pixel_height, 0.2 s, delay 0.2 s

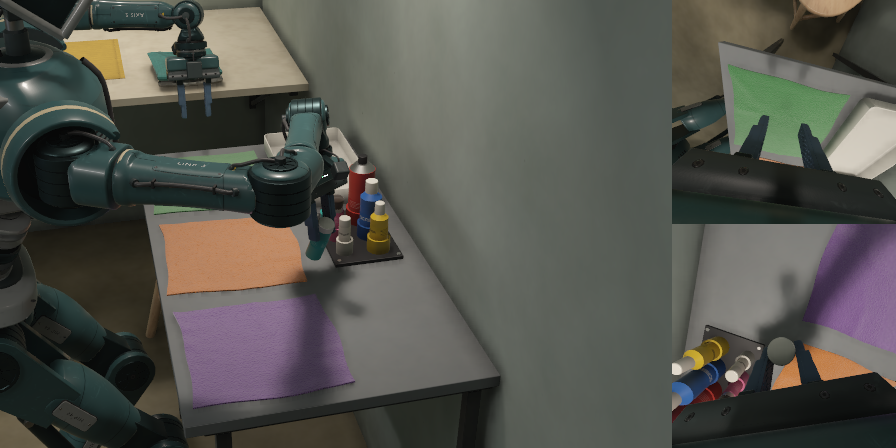R -10 839 1418, 12 99 -12, -68 0 -74, 29. L -293 826 1896, 6 97 -25, 97 1 26, 42. Base. Camera 947, 1 50 86, 100 -2 0

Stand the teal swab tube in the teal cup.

R308201118485477480489 L195111121 B500500500
